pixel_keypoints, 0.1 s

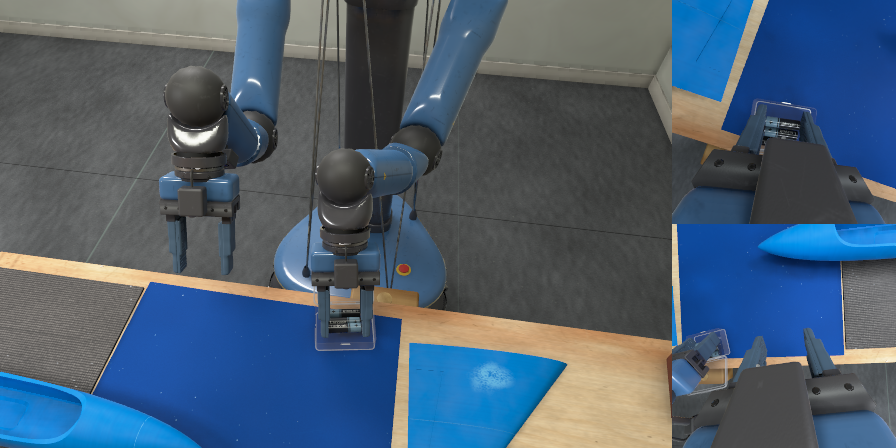R -183 53 720, -3 96 28, -100 -4 3, 55. L 14 150 766, 1 96 28, -100 1 -2, 49. Camera 702, 0 -67 -74

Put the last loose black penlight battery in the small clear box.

R364429500 L508540507489655507526653507
